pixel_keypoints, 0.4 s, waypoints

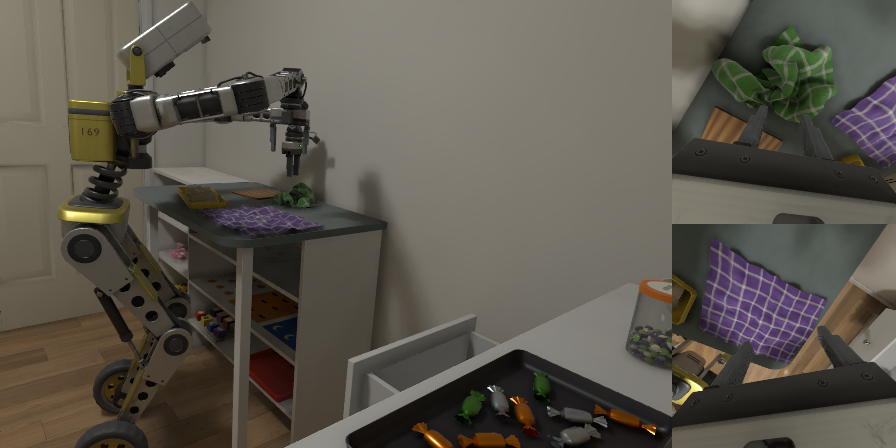R -146 -233 1419, -7 97 23, 98 11 -15, 90. L -166 -196 1756, -7 97 23, -35 19 -92, 45. Base. Camera 1142, 7 -97 -23

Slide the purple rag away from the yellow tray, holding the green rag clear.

R454328500 L465388480456437485470435476 B500500500
